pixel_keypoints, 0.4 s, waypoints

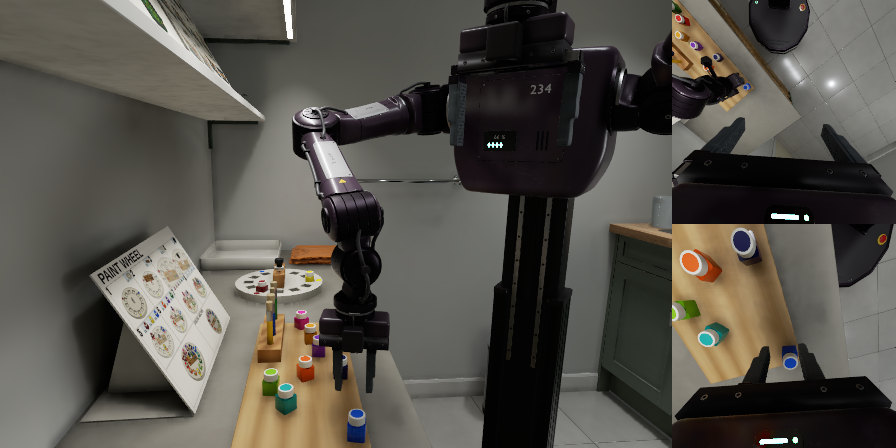R 30 265 691, 0 98 19, 99 3 -12, 40. L 199 -103 481, -1 98 18, 78 12 -61, 110. Base. Camera 470, 1 -98 -18

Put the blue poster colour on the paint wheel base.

R523657449503760450541765449 L677203501731366501616368501 B500500500
